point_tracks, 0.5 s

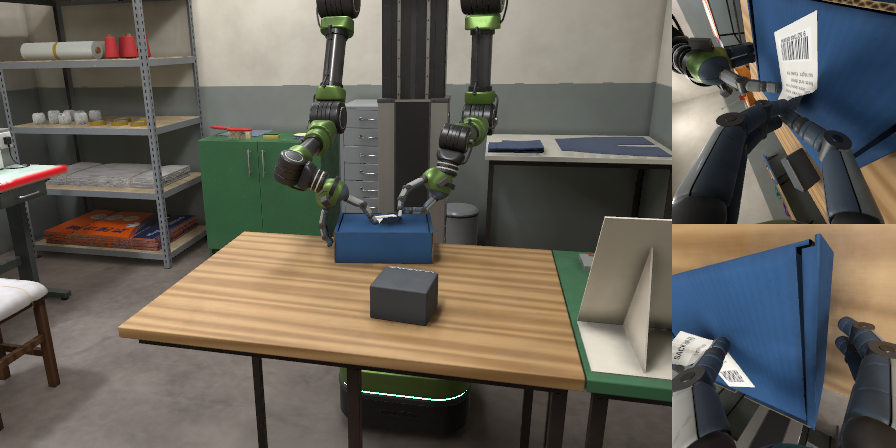R 39 18 1555, 45 87 21, -89 40 24, 119, tips 0 -70 144, 12 66 146, -12 66 147. L 181 -44 1542, -81 58 -9, 57 81 15, 0, tips 0 5 145, 12 -3 144, -12 -8 148. Base. Camera 1344, -2 -95 -30
0: (329.6, 190.4, 1.530)
1: (372.8, 219.4, 1.538)
2: (326.9, 239.6, 1.571)
3: (0.000, -0.070, 0.144)
4: (0.012, 0.066, 0.146)
5: (-0.012, 0.066, 0.147)
10: (438.2, 180.9, 1.553)
11: (404.8, 209.8, 1.543)
12: (400.7, 203.7, 1.540)
13: (0.000, 0.005, 0.145)
14: (0.012, -0.003, 0.144)
15: (-0.012, -0.008, 0.148)
base: (0.000, 0.000, 0.000)

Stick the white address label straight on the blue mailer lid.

0: (331.3, 191.5, 1.530)
1: (371.1, 222.5, 1.542)
2: (329.9, 239.5, 1.571)
3: (0.000, -0.065, 0.147)
10: (433.7, 180.1, 1.581)
11: (403.4, 208.3, 1.552)
12: (398.8, 202.5, 1.553)
13: (0.000, -0.004, 0.141)
14: (0.012, -0.001, 0.144)
15: (-0.012, 0.005, 0.142)
